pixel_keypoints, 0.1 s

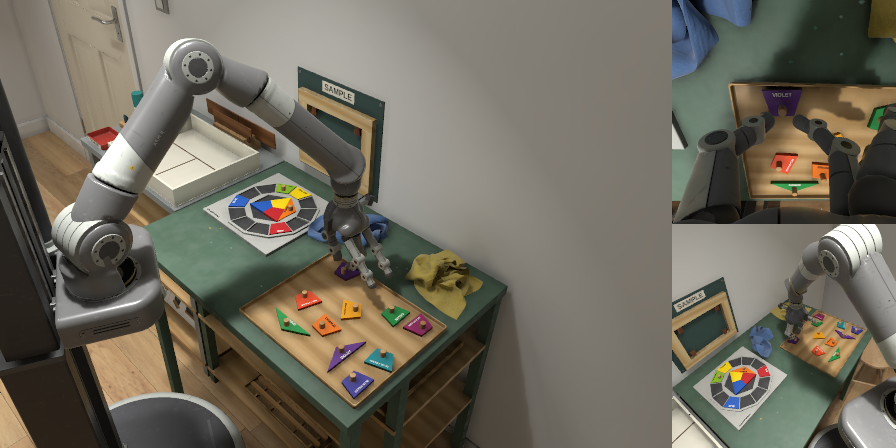R 21 88 1466, -1 81 59, 69 43 -58, 24, tips 0 -25 176, 30 125 157, 0 22 178, -30 125 157. Camera 1009, 2 -80 -60

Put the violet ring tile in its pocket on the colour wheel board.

R508495502500544504514558501t500500500i500500500m500500500r500500500
